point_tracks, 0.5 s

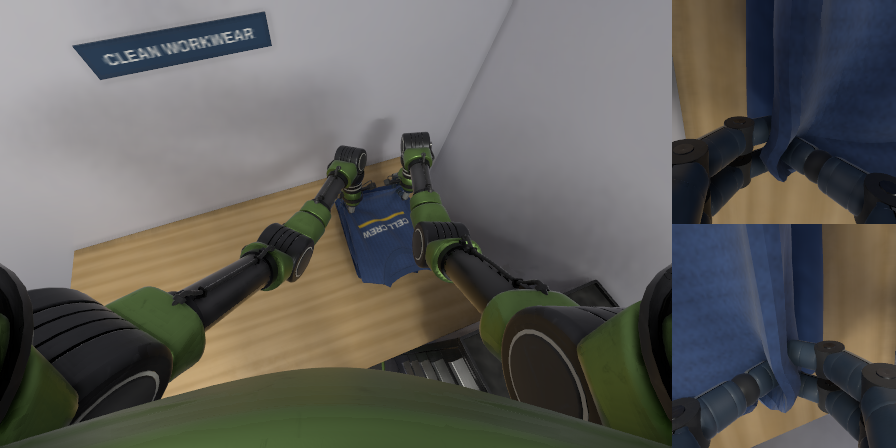R 231 -132 993, -9 14 99, -26 -96 11, 0, tips 0 -8 141, 12 8 144, -12 9 144. L 38 -83 967, -10 14 98, 26 96 -11, 0, tips 0 5 140, 12 -8 145, -12 -9 146. Base. Head 0 62. Camera 922, 0 -47 -89
0: (408.2, 177.7, 0.875)
1: (397.3, 190.2, 0.992)
2: (395.8, 185.2, 0.994)
3: (0.000, -0.008, 0.141)
4: (0.012, 0.008, 0.144)
5: (-0.012, 0.009, 0.144)
10: (350.6, 191.7, 0.848)
11: (346.2, 202.9, 0.965)
12: (344.8, 197.7, 0.968)
13: (0.000, 0.005, 0.140)
14: (0.012, -0.008, 0.145)
15: (-0.012, -0.009, 0.146)
base: (0.000, 0.000, 0.000)
head: (0.000, 1.083)

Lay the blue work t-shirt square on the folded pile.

0: (407.4, 176.8, 0.878)
1: (396.7, 189.7, 0.994)
2: (395.1, 184.7, 0.997)
3: (0.000, 0.015, 0.127)
4: (0.012, -0.010, 0.134)
5: (-0.012, -0.010, 0.135)
10: (349.8, 190.9, 0.851)
11: (345.5, 202.1, 0.968)
12: (344.1, 196.9, 0.971)
13: (0.000, -0.016, 0.127)
14: (0.012, 0.013, 0.133)
15: (-0.012, 0.013, 0.134)
head: (-0.001, 1.083)
